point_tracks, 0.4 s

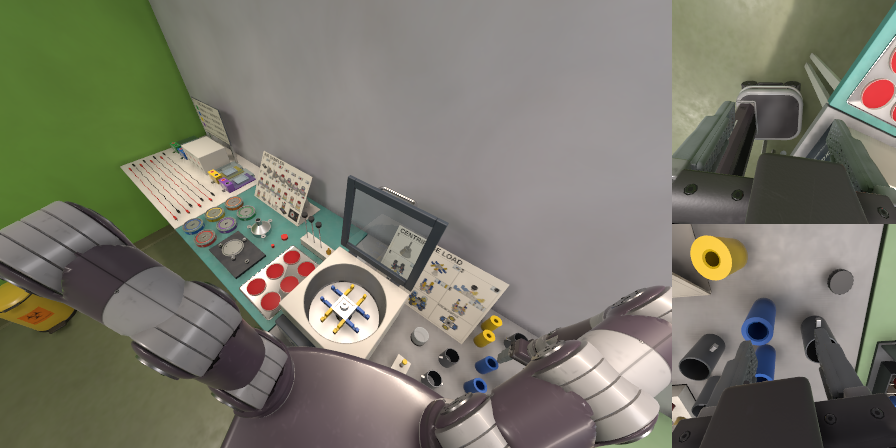R 558 444 704, -1 68 73, 82 42 -38, 60. L -425 310 628, -1 68 73, 43 -66 62, 94. Base. Camera 1738, 0 -68 -73
0: (538.4, 354.8, 0.616)
1: (498.5, 356.2, 0.719)
2: (527.0, 373.0, 0.689)
10: (159.3, 317.8, 0.540)
11: (199.8, 315.1, 0.663)
12: (165.3, 354.4, 0.593)
base: (0.000, 0.000, 0.000)

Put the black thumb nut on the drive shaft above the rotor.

0: (557.6, 370.9, 0.638)
1: (516.5, 370.4, 0.740)
2: (545.0, 386.4, 0.711)
